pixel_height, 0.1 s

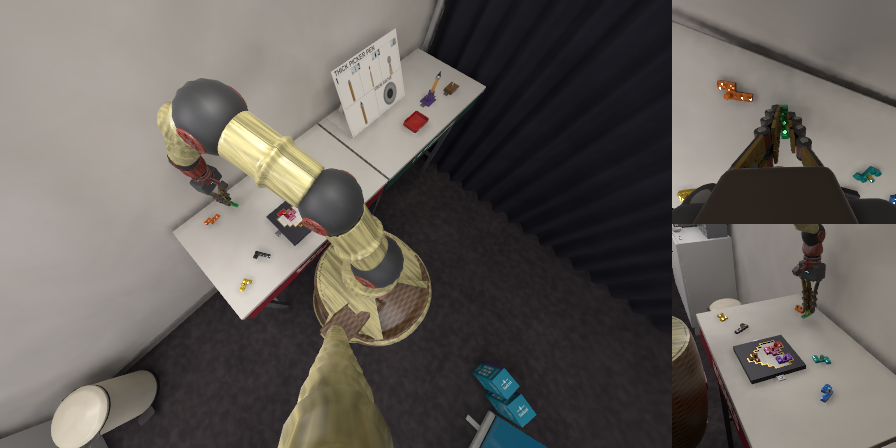R -454 832 437, 0 100 0, 38 0 92, 11. Camera 892, 1 93 37, 100 -1 0

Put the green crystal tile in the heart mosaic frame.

R225198063500501500489
